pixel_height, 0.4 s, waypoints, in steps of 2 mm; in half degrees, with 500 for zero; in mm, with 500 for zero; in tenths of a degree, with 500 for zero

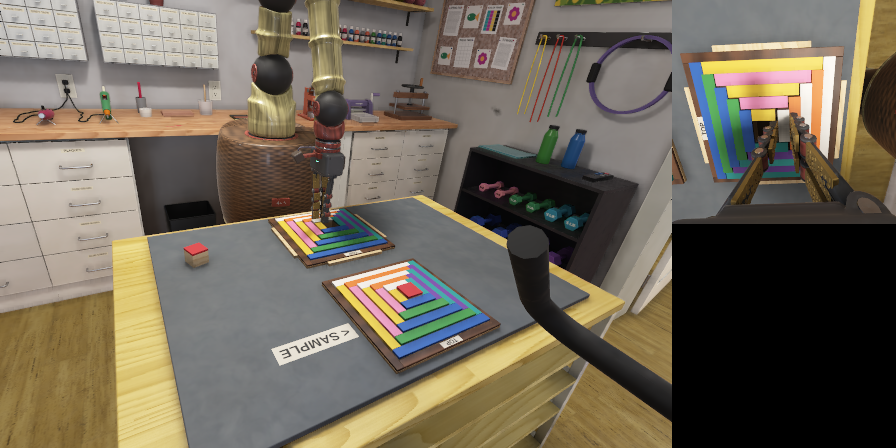R -2 400 875, 0 100 0, -50 0 87, 18. Base. Camera 1322, 4 44 90, 100 -9 0

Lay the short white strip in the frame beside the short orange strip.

R322213461500500500535 B500500500
